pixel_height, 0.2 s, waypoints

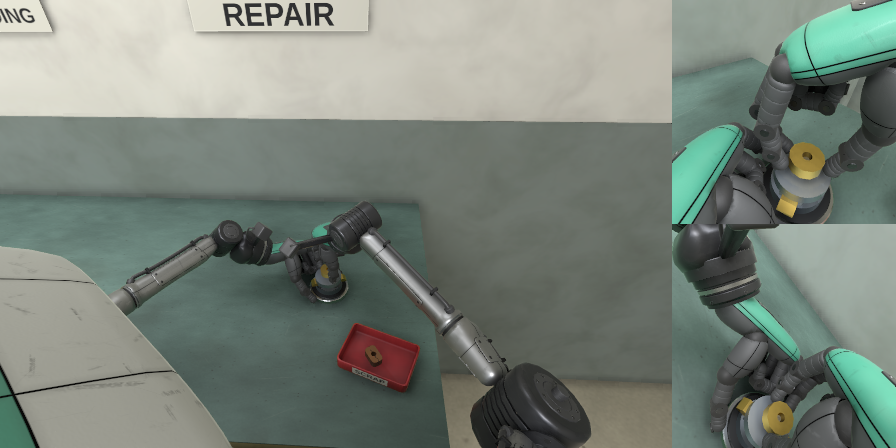R -29 624 575, 1 100 0, -36 0 93, 28, tips 15 24 125, 24 67 126, 6 67 125, -10 40 63, -21 39 56. L -40 674 579, 57 71 -42, -59 0 -80, 46, tips 16 -8 125, 15 -94 126, 6 -45 63, -10 -43 56, -22 -41 51. Base. Camera 687, -1 66 75, 100 2 0

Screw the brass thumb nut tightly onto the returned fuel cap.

R328268063499446501504t500499500i500503500m500502500r500500500l500500500 L323284013500500500485t500475497i501526500m500500501r500500500l500500500
